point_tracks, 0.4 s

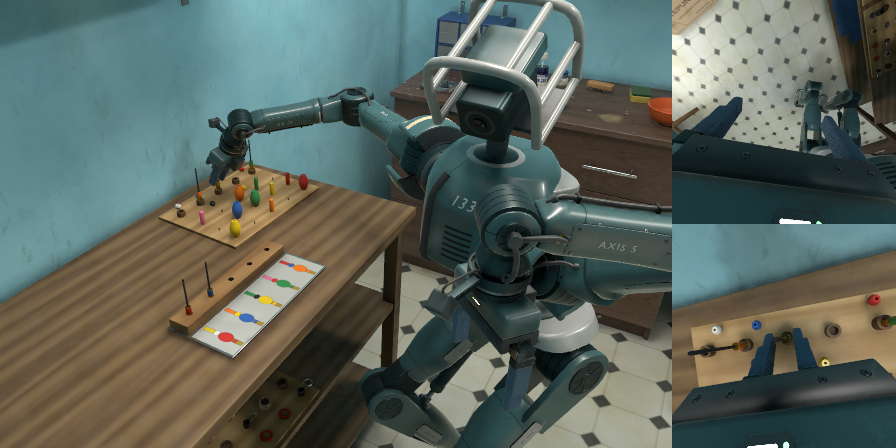R -327 -126 1655, -42 60 68, 52 -46 72, 26. L 183 173 739, 1 85 53, -33 -50 80, 110. Base. Camera 822, -2 -85 -53
0: (229.4, 147.3, 1.574)
1: (211.0, 180.6, 1.639)
2: (221.9, 174.0, 1.672)
10: (495.8, 286.0, 0.676)
11: (457.4, 329.4, 0.791)
12: (513.3, 401.8, 0.687)
base: (0.000, 0.000, 0.000)

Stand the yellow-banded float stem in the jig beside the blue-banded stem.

0: (228.4, 149.6, 1.581)
1: (210.1, 182.7, 1.645)
2: (221.0, 176.1, 1.679)
